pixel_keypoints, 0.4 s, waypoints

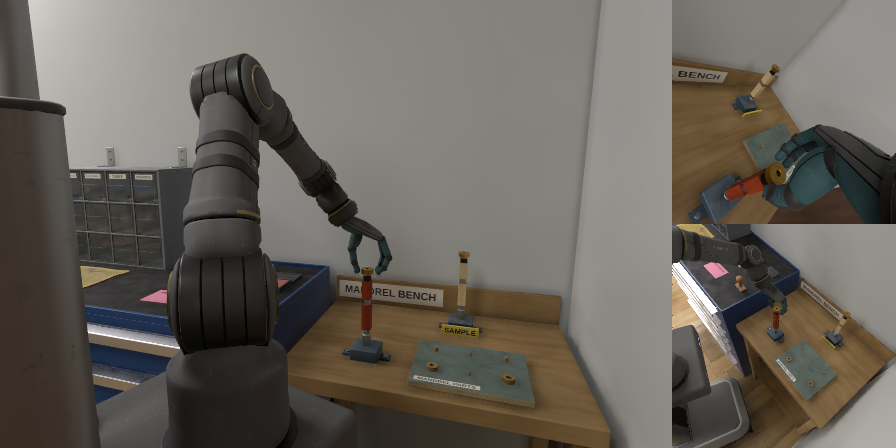R 67 92 861, -1 99 17, 100 1 -3, 31, tips 11 17 104, 20 60 105, 5 60 105. Base. Camera 1217, 0 -99 -17

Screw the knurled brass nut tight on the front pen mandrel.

R531481501522569474538560525t500500500i500501500m500501500 B500500500
